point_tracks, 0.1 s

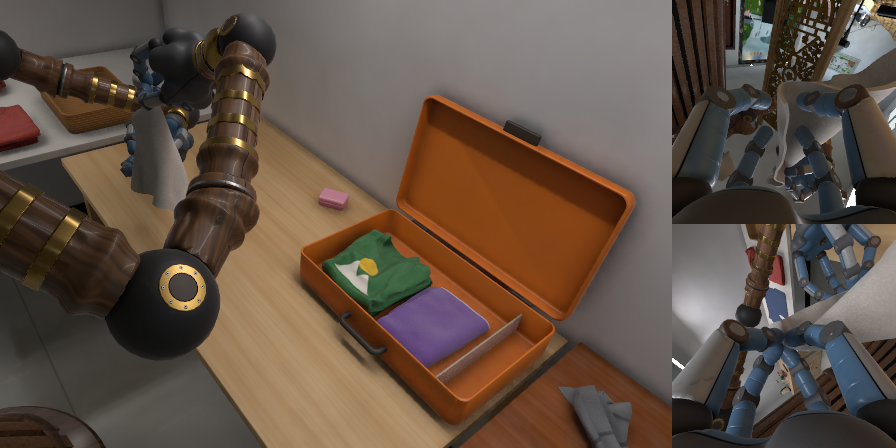R -335 -250 940, -74 4 67, -35 83 -43, 4, tips 0 -14 175, 14 1 173, -5 10 174, -9 -4 172. L -397 -127 1085, -3 54 -84, 44 76 48, 50, tips 0 35 179, 35 0 179, 0 -35 179, -35 0 179. Base. Camera 850, 8 -79 -61
0: (185.8, 69.1, 0.860)
1: (153.0, 80.2, 0.946)
2: (146.3, 89.8, 0.935)
3: (0.000, -0.014, 0.175)
4: (0.014, 0.001, 0.173)
5: (-0.005, 0.010, 0.174)
6: (-0.009, -0.004, 0.172)
10: (162.6, 138.9, 1.185)
11: (155.0, 175.9, 1.101)
12: (134.4, 148.3, 1.068)
13: (0.000, 0.035, 0.179)
14: (0.035, 0.000, 0.179)
15: (0.000, -0.035, 0.179)
16: (-0.035, 0.000, 0.179)
base: (0.000, 0.000, 0.000)

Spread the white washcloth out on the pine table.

0: (185.8, 69.1, 0.859)
1: (152.6, 80.9, 0.945)
2: (147.0, 89.0, 0.936)
3: (0.000, 0.000, 0.166)
4: (-0.009, 0.000, 0.159)
5: (0.000, -0.012, 0.158)
6: (0.008, 0.000, 0.160)
10: (160.8, 142.4, 1.173)
11: (150.7, 179.4, 1.088)
12: (131.5, 151.4, 1.055)
13: (0.000, 0.034, 0.179)
16: (-0.034, 0.000, 0.179)
